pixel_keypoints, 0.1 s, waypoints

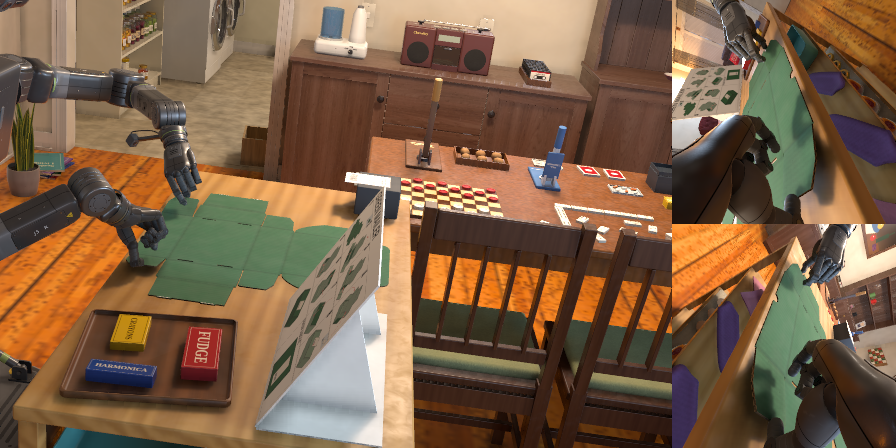R -377 69 1725, 32 87 37, 19 -44 88, 34, tips 16 13 109, 15 81 111, 6 43 75, -10 41 66, -21 39 59. L -353 -53 2026, 32 90 29, -5 -29 96, 34, tips 16 -12 109, 15 -80 110, 6 -44 74, -10 -40 66, -21 -39 60. Base. Camera 779, 12 -92 -38

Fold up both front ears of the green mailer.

R289461503309546507317532500t502504499i500500500m500501500r500500500l500500501 L332392494352459491349465497t501496499i500500500m500500500r500500500l501500499 B500500500
